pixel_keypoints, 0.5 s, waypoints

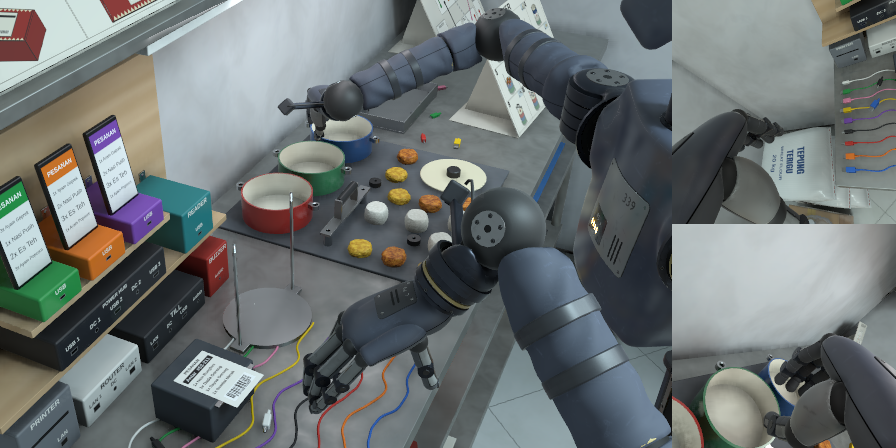R -42 -203 1704, -11 55 83, -20 -83 52, 30, tips 15 24 124, 21 69 126, 4 69 125, -12 70 122, -28 72 109. L 38 161 831, -2 83 56, 100 -3 8, 96, tips 15 12 123, 21 -106 124, 4 -106 125, -13 -107 122, -28 -104 102. Base. Camera 973, 2 -83 -56

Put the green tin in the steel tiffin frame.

R484384546481446545477423543t500501500i500499500m500499500r500499500l500499500 L542596500
